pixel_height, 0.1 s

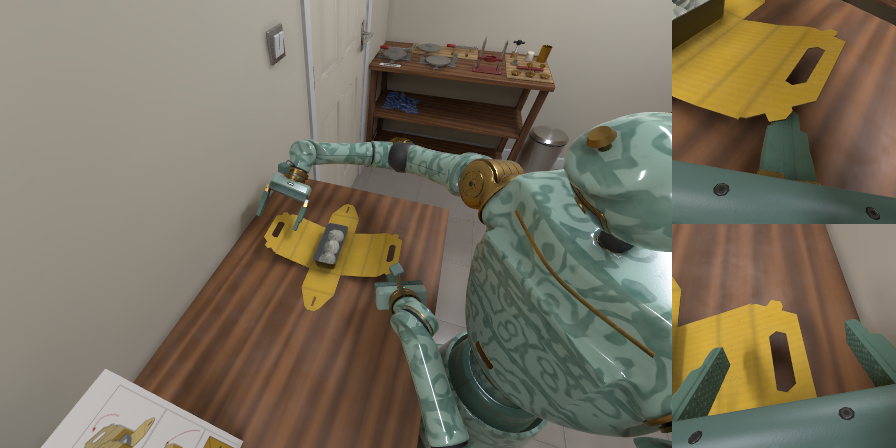R -173 633 608, -38 59 -71, -92 -23 30, 102. L 137 678 444, -6 50 86, 100 0 6, 0. Base. Camera 712, -1 73 68, 100 1 0

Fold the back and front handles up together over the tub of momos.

R278219076491500483508 L390274034 B500500500
